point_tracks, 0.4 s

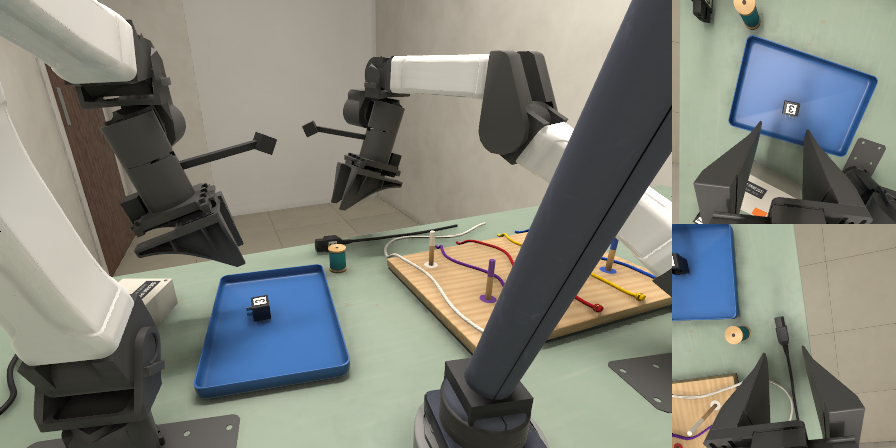R 7 -44 697, -27 93 24, -33 -33 89, 45. L -133 32 490, 29 85 45, 27 38 -89, 55. Camera 307, -5 -93 -36
0: (356.4, 137.4, 0.668)
1: (344.6, 204.5, 0.668)
2: (333.0, 195.2, 0.726)
10: (195.1, 164.8, 0.437)
11: (236.8, 260.1, 0.457)
12: (235.2, 235.6, 0.524)

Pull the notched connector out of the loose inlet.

0: (359.7, 131.9, 0.662)
1: (347.9, 199.5, 0.662)
2: (336.1, 190.7, 0.720)
10: (190.6, 159.7, 0.433)
11: (232.8, 256.2, 0.452)
12: (232.0, 232.4, 0.519)
